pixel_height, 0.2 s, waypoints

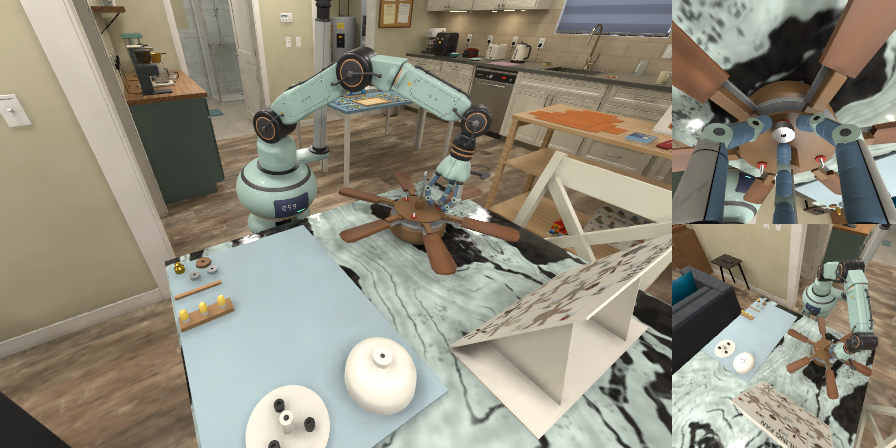R 316 471 794, -19 98 0, -61 -12 -79, 33, tips 0 -25 147, 21 12 147, -21 12 147. Base. Camera 574, 0 57 82, 100 0 0

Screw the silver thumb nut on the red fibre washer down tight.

R439201103510446500501t500501500i501500500m500500500
